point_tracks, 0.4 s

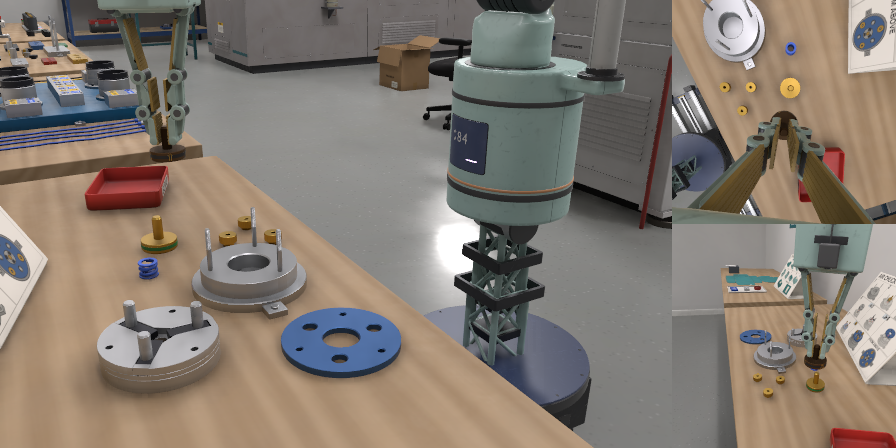R -246 -139 947, 2 93 36, -100 0 4, 13. Camera 1231, -1 -93 -37
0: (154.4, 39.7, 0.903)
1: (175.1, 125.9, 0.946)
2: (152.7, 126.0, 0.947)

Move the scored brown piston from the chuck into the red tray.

0: (126.8, 52.2, 1.000)
1: (142.6, 129.8, 1.044)
2: (130.0, 129.8, 1.045)
